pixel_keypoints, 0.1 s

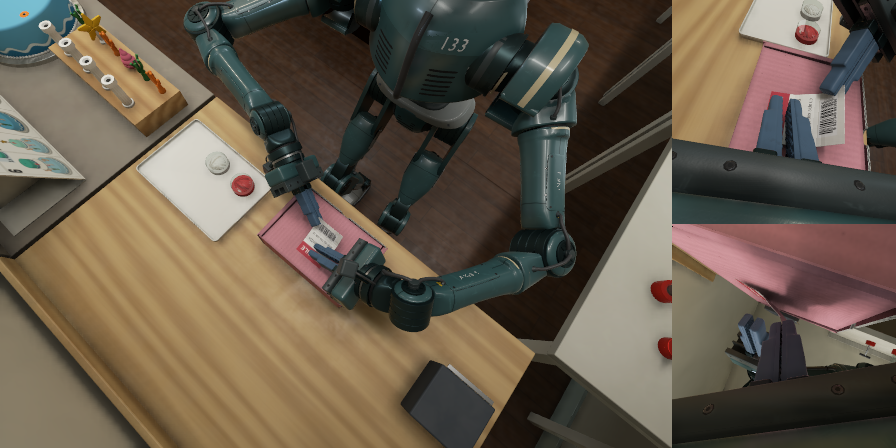R -42 -9 616, 40 90 18, 55 -39 74, 0. L -35 56 587, -71 -32 63, 60 -74 30, 6. Base. Camera 698, 3 -31 -95

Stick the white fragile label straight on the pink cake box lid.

R454411501475496497482489505 L520575536480528532470546530 B500500500
